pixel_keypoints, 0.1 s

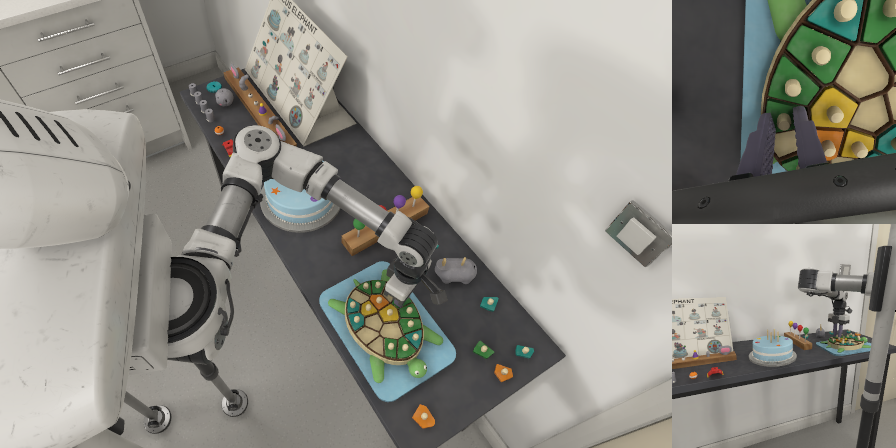R 154 170 1087, 0 57 82, -61 65 -45, 20. Base. Camera 1828, 0 -56 -83

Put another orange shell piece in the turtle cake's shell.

R572569497 B500500500
